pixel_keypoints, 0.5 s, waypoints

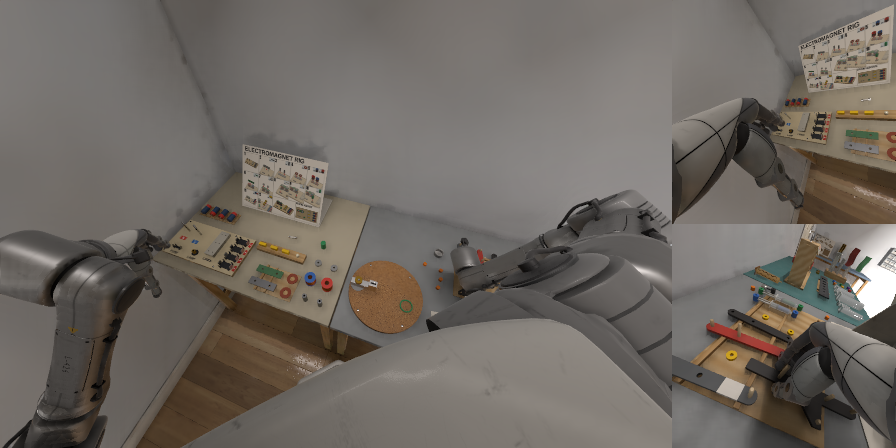R 536 216 880, 9 41 91, 94 28 -22, 19, tips 15 31 134, 25 66 136, 7 66 135, -11 44 72. L -396 96 505, 0 62 79, 41 72 -56, 104, tips 9 10 133, 25 -112 135, 6 -113 135, -11 -113 131. Base. Head -24 52. Camera 850, 0 -61 -79

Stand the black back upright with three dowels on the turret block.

R655564464635573466641576471t504533488i498483494m499485494r500500497 L285516500 B500500500
